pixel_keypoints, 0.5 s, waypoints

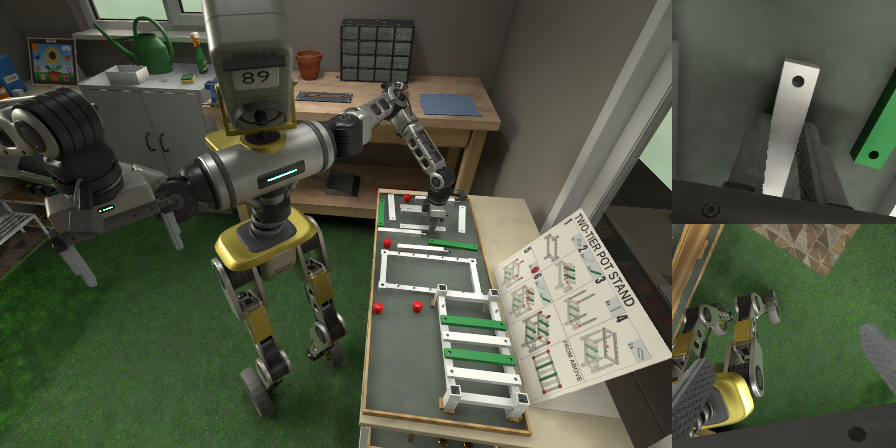R -295 49 512, 1 76 66, -80 40 -45, 110. L 336 13 1236, 1 75 66, -14 65 -74, 21. Base. Camera 844, -1 -76 -66

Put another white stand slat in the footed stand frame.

L604455467597500476597494463 B500500500
